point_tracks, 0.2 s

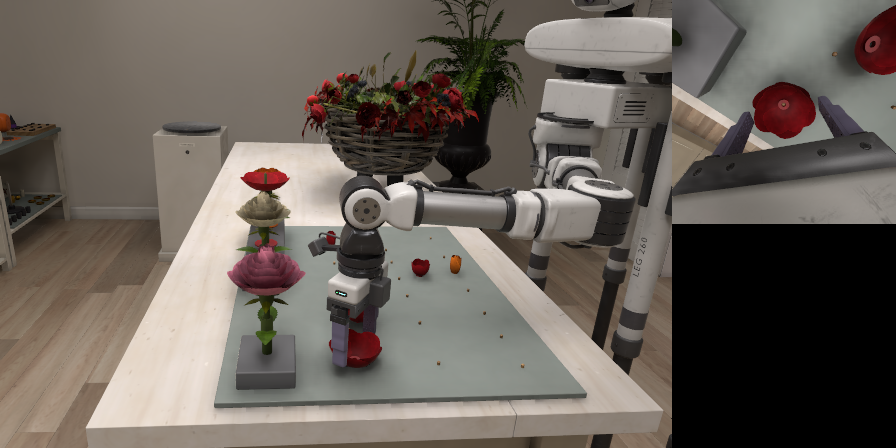R 30 181 791, -4 94 34, 48 -28 83, 91. Base. Camera 1381, 4 -94 -33
0: (358.7, 269.8, 0.751)
1: (337.2, 358.5, 0.745)
2: (369.6, 324.7, 0.837)
base: (0.000, 0.000, 0.000)

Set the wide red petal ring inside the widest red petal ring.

0: (358.7, 269.7, 0.751)
1: (338.8, 356.7, 0.749)
2: (368.4, 326.0, 0.833)
